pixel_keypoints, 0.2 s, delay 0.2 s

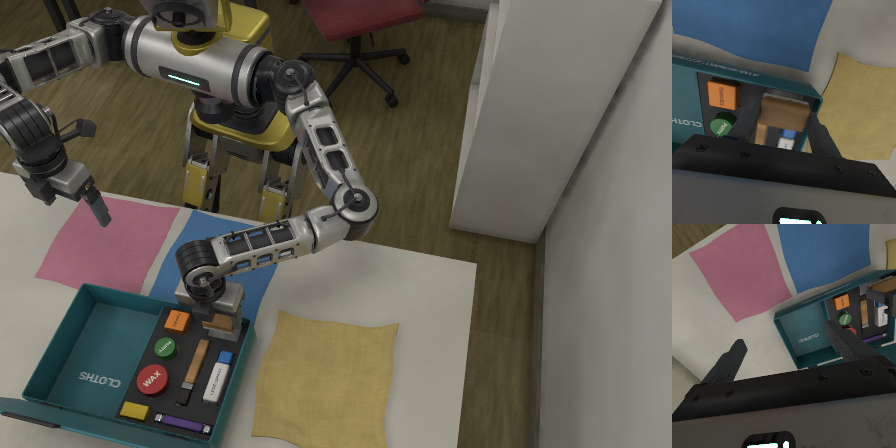R -461 -28 1020, 0 57 82, 92 32 -22, 110. L -224 181 1110, 1 56 83, 97 18 -13, 61. Base. Camera 1132, 0 -57 -82

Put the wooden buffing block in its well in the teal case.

R213409500 L374599512403648510367637510 B500500500
